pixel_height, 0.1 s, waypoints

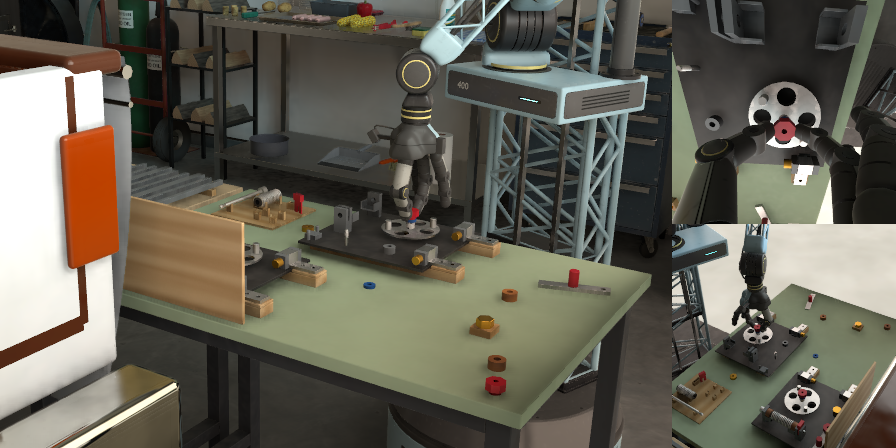R 168 591 1895, 0 100 0, 52 0 85, 23, tips 0 -24 175, 30 96 176, 0 22 177, -30 95 176. Base. Camera 674, 1 32 95, 100 -2 0

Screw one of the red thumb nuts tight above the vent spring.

R411205084500499500485t500520491i500500500m500469486r500501500 B500500500
